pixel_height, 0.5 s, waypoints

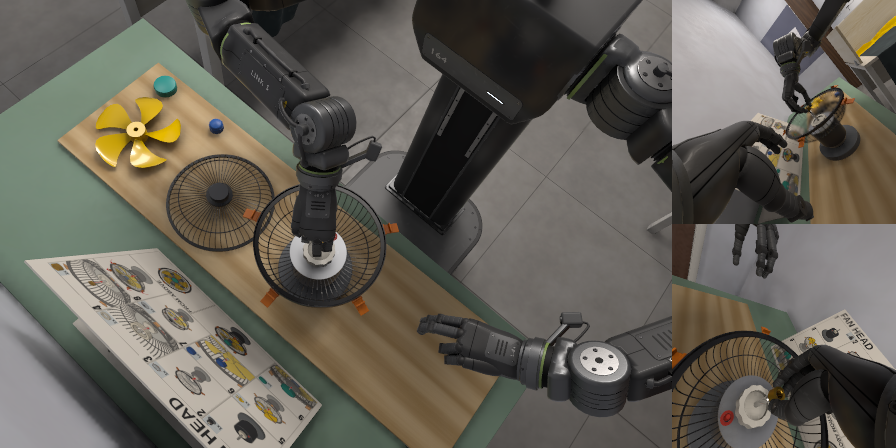R 51 765 290, 0 100 0, -3 0 -100, 11, tips 13 26 104, 20 50 105, 6 49 105, -9 36 47, -18 35 42. L 235 735 130, -37 92 13, 86 39 -33, 70, tips 13 2 105, 20 -80 105, 5 -80 106, -8 -34 55, -18 -33 50. Base. Camera 947, 9 92 38, 100 -10 0

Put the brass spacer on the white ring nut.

R320238176500500500489t500512496i499495498m499494497r500500500l501499501 L446337212500500500499t500500500i500500500m500500500r500500500l500500499 B500500500
